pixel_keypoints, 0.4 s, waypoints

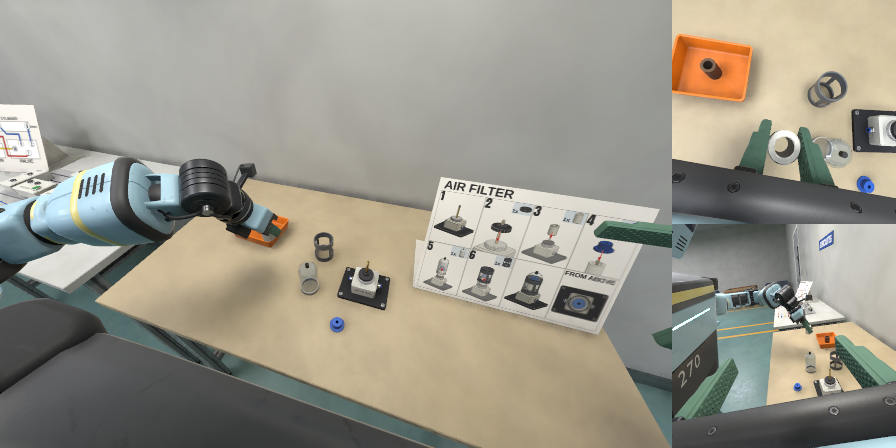R 297 50 216, -94 -16 28, 31 -70 64, 110. L -162 13 550, 23 33 92, 89 30 -33, 29. Base. Head 15 42. Camera 1408, 0 -74 -67

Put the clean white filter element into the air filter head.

R916626500 L469492465497525464484515467 B500500500 E499500
